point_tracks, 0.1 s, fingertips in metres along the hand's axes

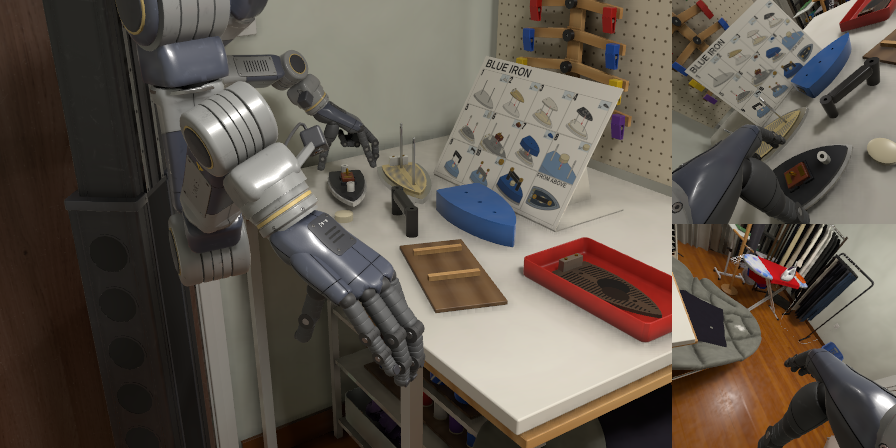R 20 116 727, 4 91 41, 87 16 -46, 96, tips 15 -12 123, 21 106 124, 4 106 125, -13 107 122, -28 104 102. L 25 -133 1645, 5 91 40, -99 9 -8, 96, tips 15 10 124, 23 -102 126, 7 -104 125, -10 -41 66, -21 -39 59. Base. Camera 1441, -4 -91 -41
0: (351.0, 230.1, 0.678)
1: (303.7, 330.5, 0.753)
2: (411.4, 358.9, 0.700)
3 thumb: (0.015, -0.012, 0.123)
4 index: (0.021, 0.106, 0.124)
5 middle: (0.004, 0.106, 0.125)
6 ring: (-0.013, 0.107, 0.122)
7 little: (-0.028, 0.104, 0.102)
10: (343.6, 107.8, 1.596)
11: (319.7, 164.1, 1.640)
12: (372.9, 159.4, 1.650)
13 thumb: (0.015, 0.010, 0.124)
14 index: (0.023, -0.102, 0.126)
15 middle: (0.007, -0.104, 0.125)
16 ring: (-0.010, -0.041, 0.066)
17 little: (-0.021, -0.039, 0.059)
base: (0.000, 0.000, 0.000)

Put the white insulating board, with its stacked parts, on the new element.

0: (351.2, 230.0, 0.678)
1: (303.8, 330.4, 0.753)
2: (411.5, 358.8, 0.700)
10: (344.0, 120.2, 1.607)
11: (320.2, 175.8, 1.652)
12: (373.1, 171.3, 1.660)
14 index: (0.023, -0.104, 0.126)
15 middle: (0.007, -0.105, 0.125)
17 little: (-0.021, -0.040, 0.059)
